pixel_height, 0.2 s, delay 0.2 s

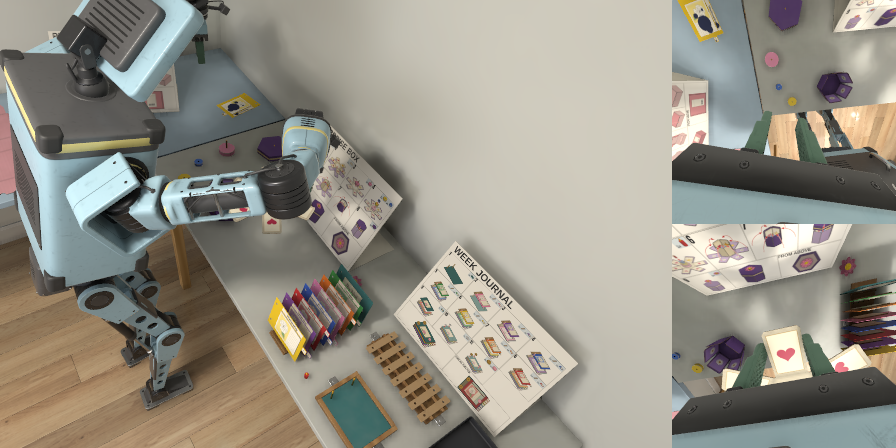R 29 978 1022, 0 100 0, 59 0 -81, 50. L -307 839 1389, 3 100 -5, 28 -6 -96, 34. Base. Camera 1267, 10 74 66, 99 -13 0

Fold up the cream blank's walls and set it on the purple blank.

R295156345500548500497 L209060444436485470500 B500500500
